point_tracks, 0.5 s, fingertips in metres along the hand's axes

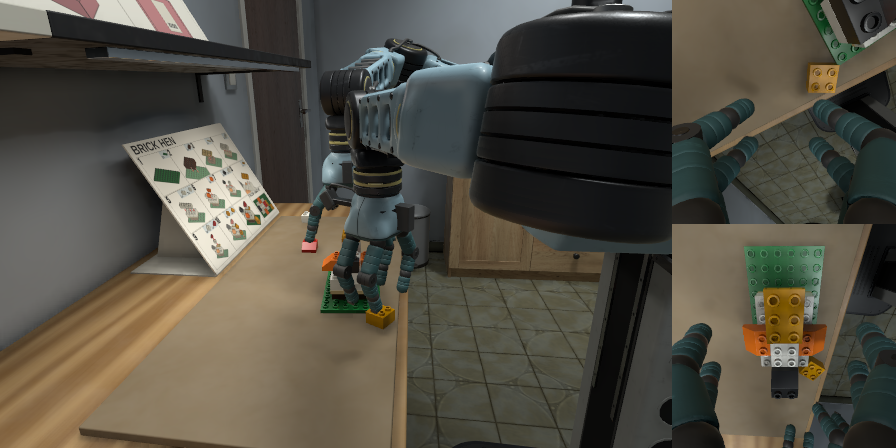R 24 12 692, 3 96 29, 100 -1 -8, 112, tips 19 -66 131, 19 66 131, -19 66 131, -19 -66 131. L 57 86 555, 4 95 32, 65 -27 71, 46, tips 18 31 131, 19 -31 131, -19 -31 131, -19 31 131. Base. Camera 1157, -4 -95 -32
0: (347.3, 158.1, 0.657)
1: (310.1, 230.5, 0.698)
2: (388.9, 229.6, 0.687)
3 thumb: (0.019, -0.066, 0.131)
4 index: (0.019, 0.066, 0.131)
5 middle: (-0.019, 0.066, 0.131)
6 ring: (-0.019, -0.066, 0.131)
10: (376.6, 201.1, 0.516)
11: (390.8, 278.4, 0.578)
12: (362.5, 297.3, 0.531)
13 thumb: (0.018, 0.031, 0.131)
14 index: (0.019, -0.031, 0.131)
15 middle: (-0.019, -0.031, 0.131)
16 ring: (-0.019, 0.031, 0.131)
base: (0.000, 0.000, 0.000)

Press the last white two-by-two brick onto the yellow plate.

0: (339.7, 146.7, 0.697)
1: (313.3, 215.6, 0.737)
2: (370.8, 214.9, 0.728)
3 thumb: (0.019, -0.047, 0.132)
4 index: (0.019, 0.046, 0.131)
5 middle: (-0.019, 0.048, 0.132)
6 ring: (-0.019, -0.046, 0.131)
10: (376.6, 201.2, 0.516)
11: (390.9, 278.4, 0.578)
12: (362.4, 297.4, 0.531)
